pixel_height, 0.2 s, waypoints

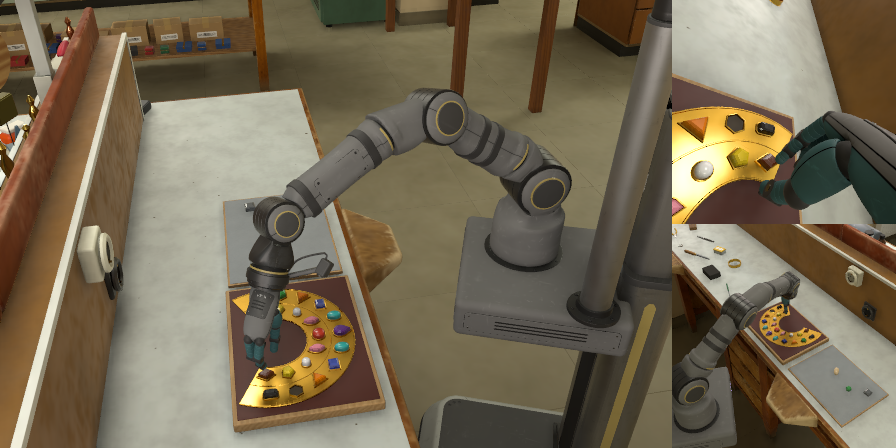R -126 761 739, 4 99 9, -42 10 -90, 12, tips 13 22 105, 13 57 106, 5 37 61. Base. Camera 808, -1 57 82, 100 3 0

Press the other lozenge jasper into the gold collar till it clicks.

R268356043500500500501t500500500i500500500m500500500 B500500500
